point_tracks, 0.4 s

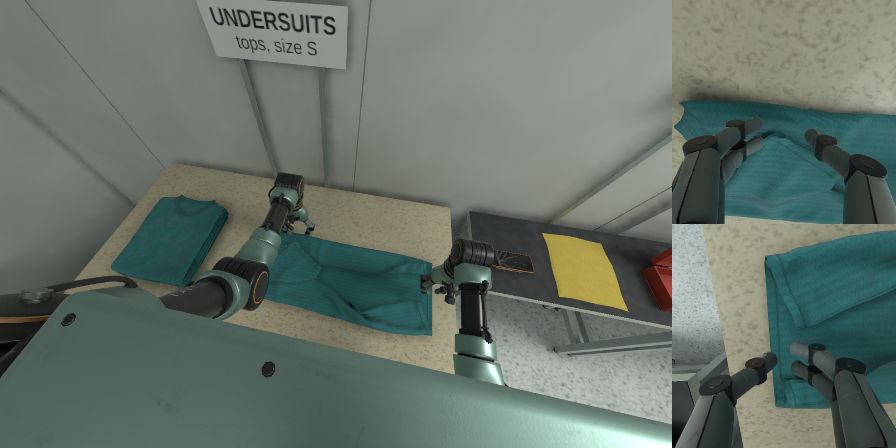R 305 207 745, -4 58 82, -98 -19 8, 13, tips 0 -16 145, 12 15 146, -12 15 146. L -139 27 879, -2 60 80, 98 17 -10, 45, tips 0 31 146, 12 -31 147, -12 -30 147. Base. Head 12 57. Camera 817, 0 -54 -84
0: (448.9, 273.5, 0.647)
1: (437.6, 290.0, 0.744)
2: (426.8, 287.7, 0.746)
3: (0.000, -0.016, 0.145)
4: (0.012, 0.015, 0.146)
5: (-0.012, 0.015, 0.146)
10: (293.7, 209.6, 0.783)
11: (306.1, 231.9, 0.876)
12: (289.2, 228.9, 0.883)
13: (0.000, 0.031, 0.146)
14: (0.012, -0.031, 0.147)
15: (-0.012, -0.030, 0.147)
base: (0.000, 0.000, 0.000)
head: (0.202, 1.001)

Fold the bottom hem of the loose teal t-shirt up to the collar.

0: (448.8, 273.5, 0.647)
1: (437.7, 290.0, 0.743)
2: (426.7, 287.8, 0.746)
10: (295.5, 206.6, 0.756)
11: (308.8, 228.6, 0.852)
12: (291.4, 225.5, 0.859)
13: (0.000, 0.032, 0.146)
15: (-0.012, -0.029, 0.146)
